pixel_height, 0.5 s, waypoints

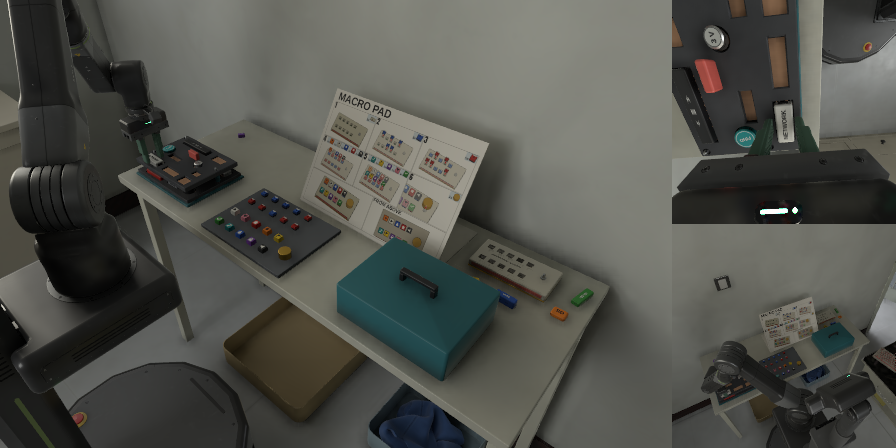R -510 686 1175, 0 100 0, -67 0 -74, 31. Base. Camera 759, -1 62 78, 100 1 0

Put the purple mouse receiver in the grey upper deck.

R174135101500474500497 B500500500
